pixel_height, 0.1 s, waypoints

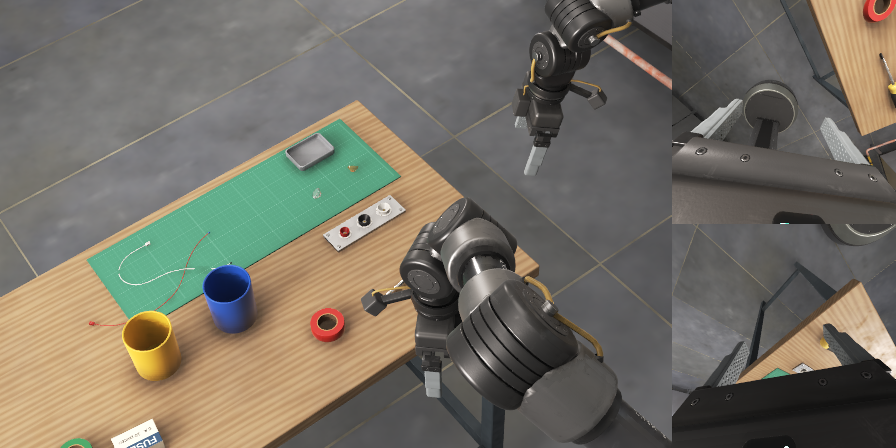R 204 1352 1300, -21 98 -2, 3 -1 -100, 104. L 27 1268 831, 0 100 0, 18 0 98, 110. Camera 1479, -7 76 65, 100 9 0

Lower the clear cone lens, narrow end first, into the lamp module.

R516144127502485514499 L438352210
